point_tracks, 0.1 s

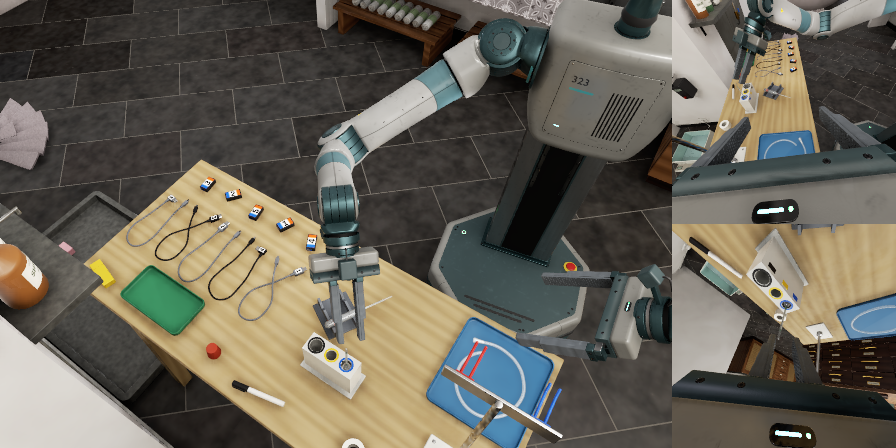R 28 217 992, 9 98 16, 98 -12 18, 30. L 358 149 897, -67 4 74, 52 -69 50, 128. Camera 1133, -2 -59 -81
0: (343.8, 274.5, 0.973)
1: (336.9, 335.7, 0.988)
2: (361.8, 331.6, 0.996)
10: (609.5, 313.8, 0.808)
11: (549.9, 276.2, 0.934)
12: (523.1, 340.9, 0.860)

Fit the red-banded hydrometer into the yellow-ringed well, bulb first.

0: (359.0, 261.5, 0.993)
1: (346.3, 321.8, 1.001)
2: (368.1, 318.2, 1.024)
10: (609.5, 313.7, 0.808)
11: (549.9, 276.1, 0.934)
12: (523.1, 340.8, 0.860)
